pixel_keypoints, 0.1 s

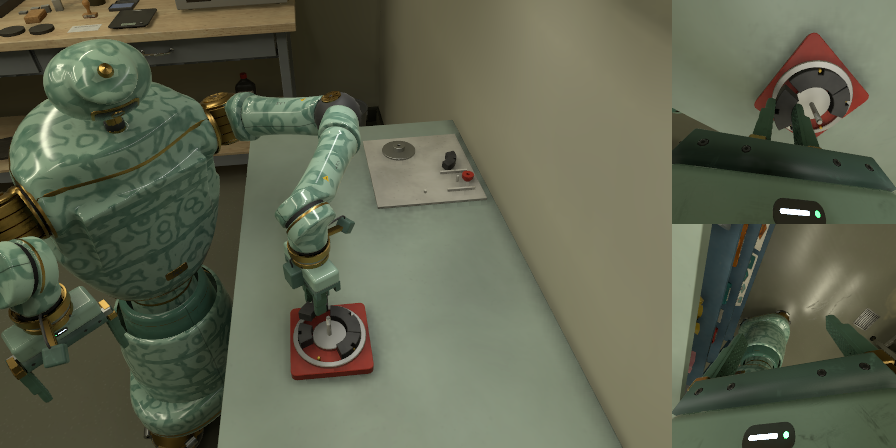R -379 212 710, 4 74 67, -68 51 -52, 110. L -37 141 857, 4 74 67, 53 55 -65, 24. Base. Camera 748, -4 -74 -67

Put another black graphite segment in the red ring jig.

R214636500 L474551508485630509475608505 B500500500
